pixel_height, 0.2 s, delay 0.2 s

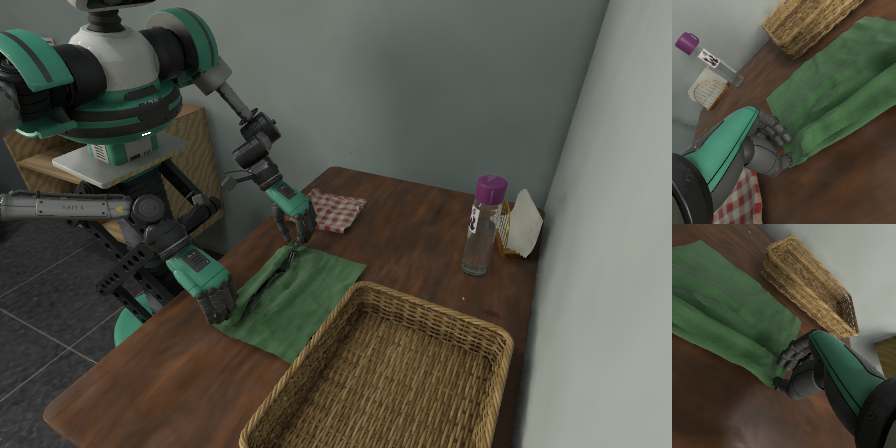R -232 554 553, 1 100 0, 87 -1 -49, 17, tips 15 30 125, 21 62 125, 4 63 125, -13 63 122, -27 65 109. L -111 554 772, 1 100 0, -87 1 49, 17, tips 15 -31 124, 21 -62 125, 4 -63 125, -13 -62 122, -28 -65 109. Base. Camera 589, -1 55 83, 100 2 0

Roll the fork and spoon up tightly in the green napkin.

R238303065500500500499t500500499i500500500m500499500r500500500 L310233066501500501499t500500500i500500499m500501500l500500500 B500500500
